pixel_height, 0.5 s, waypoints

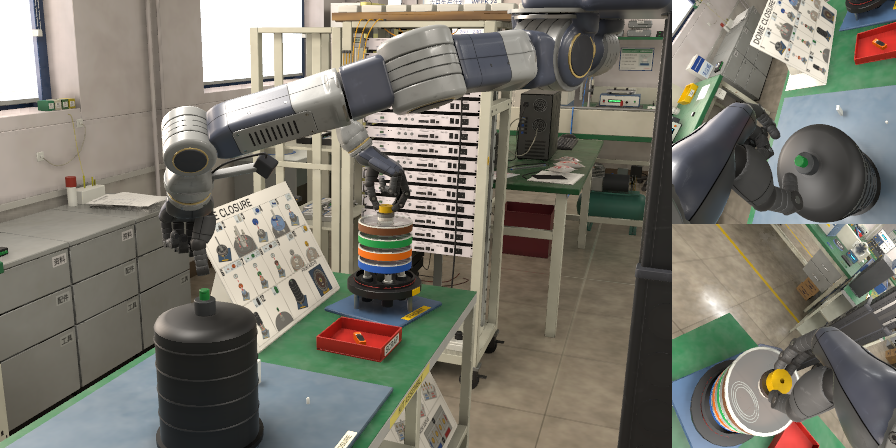R 113 363 1593, 0 100 0, 100 0 -8, 24, tips 15 28 124, 24 66 125, 6 67 125, -10 41 63, -21 39 56. L -197 333 1019, 0 100 0, 24 0 -97, 30, tips 16 -16 107, 16 -78 107, 7 -44 74, -10 -40 66, -21 -39 59. Base. Camera 611, 0 25 97, 100 0 0

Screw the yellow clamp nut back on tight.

R385204248500566500485t501514496i499494499m500492498r500501494l500501496 L201270278t499500500i500500500m500500500r500500499l500500499 B500500500
